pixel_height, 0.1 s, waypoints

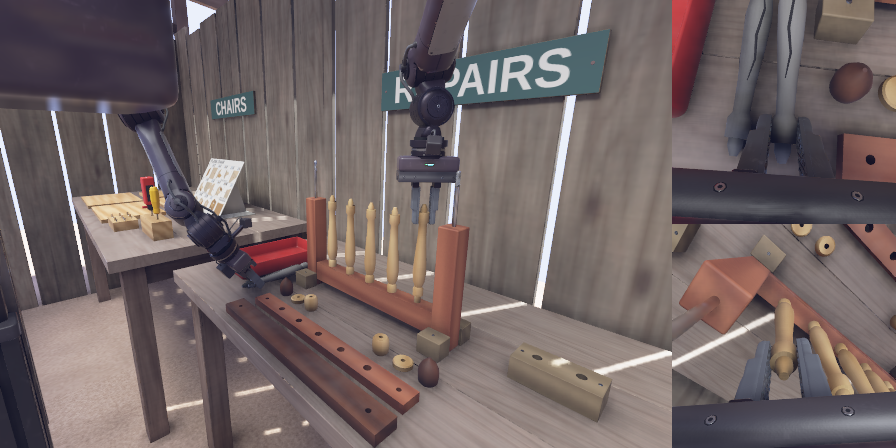R 175 151 650, -1 100 0, -100 -1 7, 21. L -217 373 840, 43 80 40, 68 0 -73, 21. Base. Camera 406, 0 25 97, 100 0 0

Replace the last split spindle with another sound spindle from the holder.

R422221247500499499479 L256283026499499500479 B500499500
